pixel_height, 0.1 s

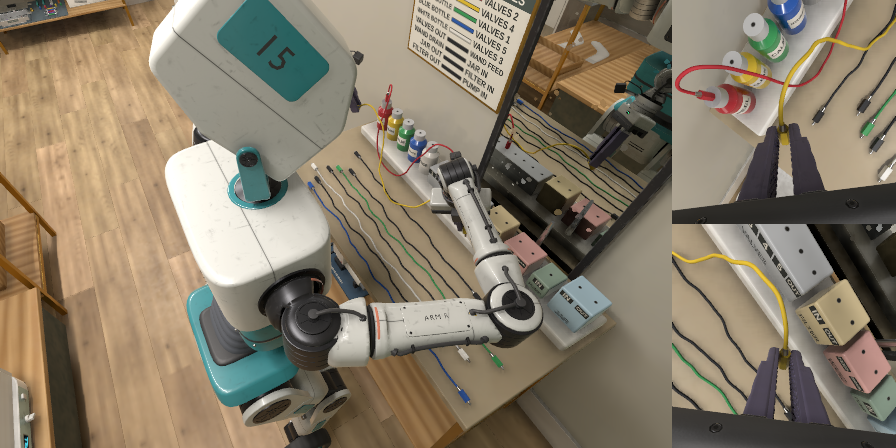R 331 798 632, 35 91 21, 92 -28 -29, 13. L 60 752 1094, 37 92 13, -31 25 -92, 13. Base. Camera 942, 0 78 63, 100 1 0

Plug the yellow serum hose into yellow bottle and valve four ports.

R458215150516510497487 L360103191493491485487 B500500500
